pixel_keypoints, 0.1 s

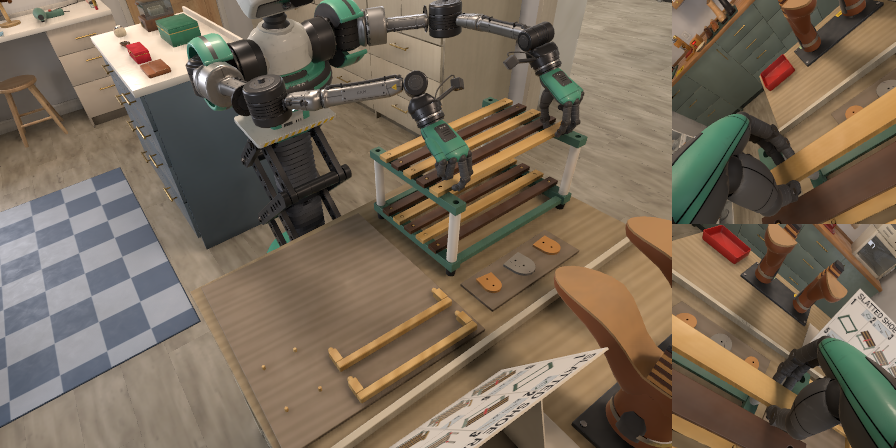R 257 -97 999, 12 76 64, 53 50 -69, 23, tips 15 26 125, 24 64 125, 7 64 125, -10 43 56, -22 41 51. L 538 -237 1117, 12 76 64, -53 -50 69, 24, tips 15 -27 124, 24 -66 125, 7 -66 125, -10 -43 56, -22 -42 50. Base. Camera 839, -11 -76 -65

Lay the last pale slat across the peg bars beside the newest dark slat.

R617363500607427502622442497t500499500i500501500m500501500r500499500l501499501 L725286500707350502724361498t500501500i500499500m500499500r500500500l501501500 B500500500
